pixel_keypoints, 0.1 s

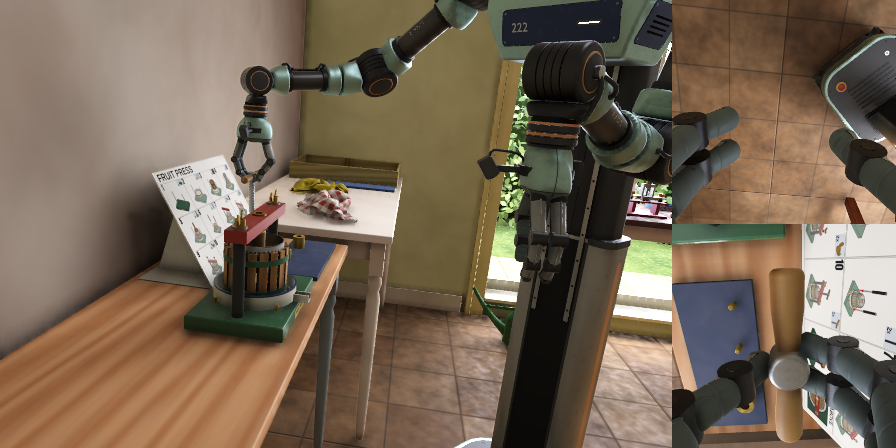R -213 -125 1267, -8 96 25, -98 -12 13, 13, tips 0 -15 145, 12 16 146, -12 15 146. L 251 47 642, -7 97 25, 11 -24 97, 56, tips 0 38 145, 12 -36 147, -12 -36 147. Base. Camera 1228, 7 -97 -25

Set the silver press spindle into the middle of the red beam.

R413344453415419455407417453t500519491i500483493m500485494 L707416500683538503700568496t500500500i500500500m500500500 B500500500
